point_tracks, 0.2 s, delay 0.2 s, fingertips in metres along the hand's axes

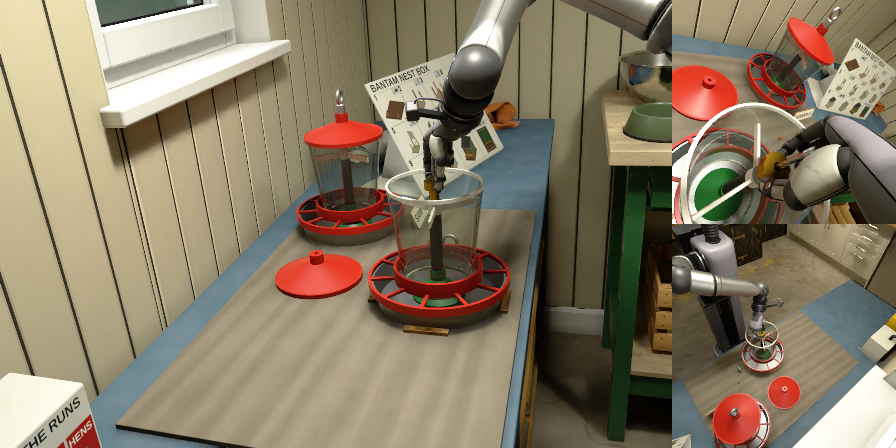R 153 -65 1029, -4 95 30, -15 -30 94, 12, tips 12 21 104, 13 56 105, 5 37 56, -8 34 51. Base. Camera 569, -10 -92 -39
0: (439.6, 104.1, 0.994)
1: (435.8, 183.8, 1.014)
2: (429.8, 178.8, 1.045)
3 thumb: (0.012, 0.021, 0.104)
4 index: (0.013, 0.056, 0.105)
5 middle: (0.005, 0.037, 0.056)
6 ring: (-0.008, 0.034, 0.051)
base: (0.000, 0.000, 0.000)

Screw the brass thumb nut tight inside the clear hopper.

0: (443.6, 107.4, 0.975)
1: (429.0, 182.9, 1.025)
2: (438.1, 180.3, 1.036)
3 thumb: (0.016, 0.047, 0.095)
4 index: (0.017, 0.032, 0.095)
5 middle: (0.005, 0.037, 0.054)
6 ring: (-0.008, 0.034, 0.048)
